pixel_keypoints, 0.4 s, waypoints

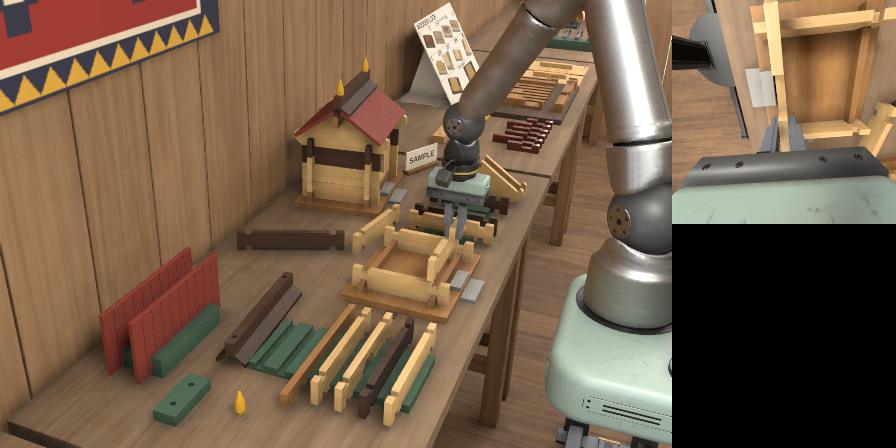R 231 14 1503, -1 90 45, -92 -19 35, 11. Base. Camera 787, 1 -90 -45

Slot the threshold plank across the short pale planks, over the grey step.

R623429505624514506613511504
